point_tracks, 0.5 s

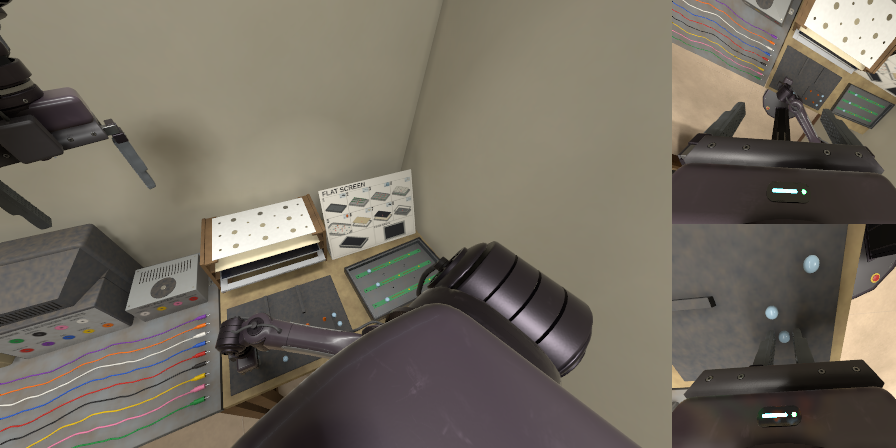R -250 413 698, 0 68 74, 35 69 -63, 25. L -329 -37 309, 0 68 73, 73 -50 46, 110. Base. Head -43 47. Camera 806, 0 -68 -73
0: (243.3, 345.0, 0.610)
1: (254.0, 348.2, 0.712)
2: (255.8, 363.4, 0.684)
10: (1.9, 102.3, 0.221)
11: (149.1, 177.0, 0.339)
12: (32.3, 218.9, 0.279)
base: (0.000, 0.000, 0.000)
head: (-0.748, 0.821)

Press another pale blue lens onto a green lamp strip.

0: (243.0, 345.1, 0.609)
1: (254.3, 352.4, 0.704)
2: (255.1, 359.2, 0.691)
10: (1.8, 102.3, 0.221)
11: (149.1, 176.9, 0.339)
12: (32.3, 218.8, 0.279)
head: (-0.746, 0.821)
